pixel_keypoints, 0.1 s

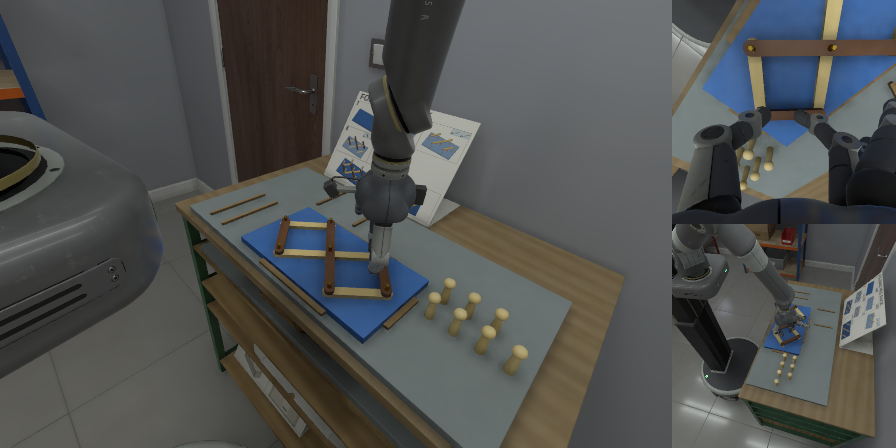R 73 55 617, -6 80 60, 6 -60 80, 30, tips 0 -30 176, 30 125 157, 0 24 177, -30 121 160. Base. Camera 493, 6 -83 -56

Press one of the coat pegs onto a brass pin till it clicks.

R559470482549561487548537481t500502500i500500501m500502500r500504497 B500500500
